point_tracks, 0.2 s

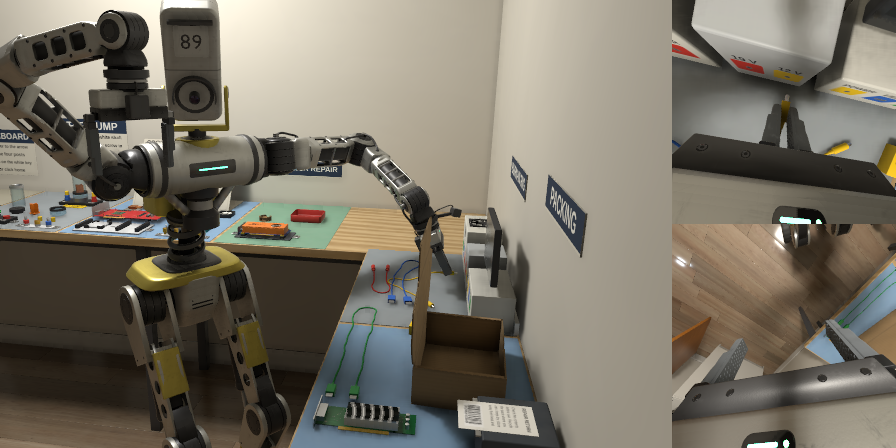R -336 -101 976, -1 96 27, 77 -17 62, 110. L 298 123 1577, 43 89 17, -17 27 -95, 10. Base. Camera 596, 1 -96 -27
0: (126.9, 88.5, 0.944)
1: (93.1, 166.6, 0.936)
2: (169.9, 158.6, 1.016)
10: (427.9, 229.1, 1.556)
11: (446.0, 270.5, 1.563)
12: (445.9, 266.7, 1.591)
base: (0.000, 0.000, 0.000)

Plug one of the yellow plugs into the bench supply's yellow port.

10: (431.8, 229.7, 1.560)
11: (449.5, 270.6, 1.571)
12: (449.4, 268.1, 1.590)
